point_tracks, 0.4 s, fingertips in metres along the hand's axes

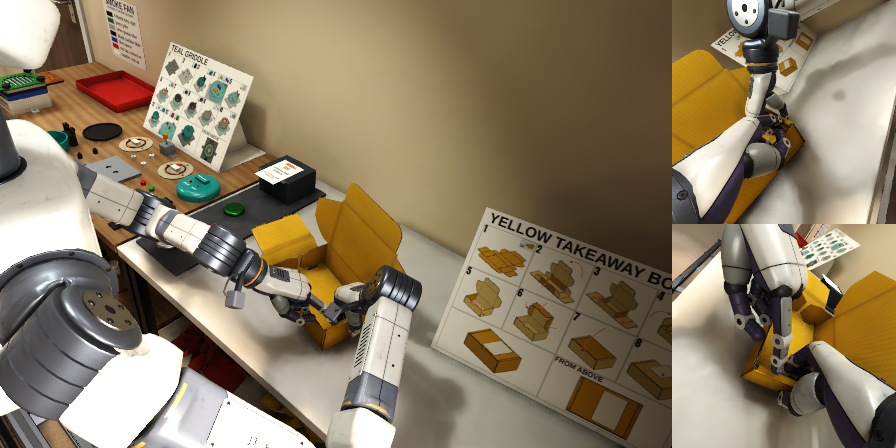R 22 210 992, -7 80 60, -44 -56 70, 6, tips 9 35 124, 21 55 124, 4 57 124, -12 62 121, -28 68 109. L -78 191 953, 8 80 59, -98 17 -11, 0, tips 33 -78 94, 33 -119 117, 6 -40 64, -10 -38 59, -22 -38 54. Base. Camera 1575, 6 -81 -59
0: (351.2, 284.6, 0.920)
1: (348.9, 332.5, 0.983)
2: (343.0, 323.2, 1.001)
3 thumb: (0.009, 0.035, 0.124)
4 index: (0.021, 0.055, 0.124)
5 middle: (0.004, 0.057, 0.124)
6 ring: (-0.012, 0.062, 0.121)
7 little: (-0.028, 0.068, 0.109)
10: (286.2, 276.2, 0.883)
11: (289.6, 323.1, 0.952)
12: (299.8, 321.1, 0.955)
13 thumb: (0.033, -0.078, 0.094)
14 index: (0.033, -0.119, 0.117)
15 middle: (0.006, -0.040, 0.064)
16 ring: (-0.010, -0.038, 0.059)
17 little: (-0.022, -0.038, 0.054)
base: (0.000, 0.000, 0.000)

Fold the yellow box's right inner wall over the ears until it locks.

0: (351.8, 284.0, 0.921)
1: (348.6, 330.8, 0.986)
2: (344.1, 323.7, 1.000)
3 thumb: (0.012, 0.042, 0.122)
4 index: (0.021, 0.054, 0.124)
5 middle: (0.004, 0.055, 0.122)
6 ring: (-0.012, 0.061, 0.121)
10: (290.5, 280.1, 0.893)
11: (289.3, 325.9, 0.964)
12: (299.5, 324.3, 0.967)
13 thumb: (0.032, -0.078, 0.095)
14 index: (0.026, -0.101, 0.124)
15 middle: (0.006, -0.040, 0.063)
